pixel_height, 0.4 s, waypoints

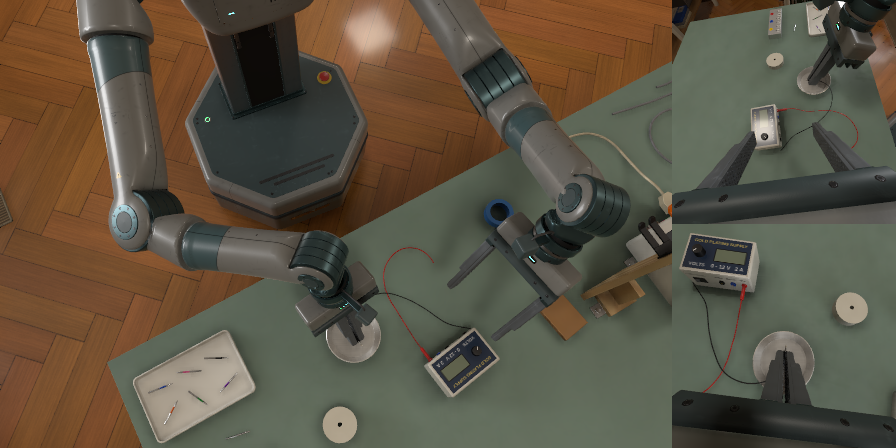R 35 1022 120, 22 93 -30, -82 0 -58, 4. L 232 900 152, -41 83 -37, -59 7 80, 96. Camera 1043, 0 95 31, 100 0 0

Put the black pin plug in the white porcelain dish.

R353334021500500500522 L477305143500500500500
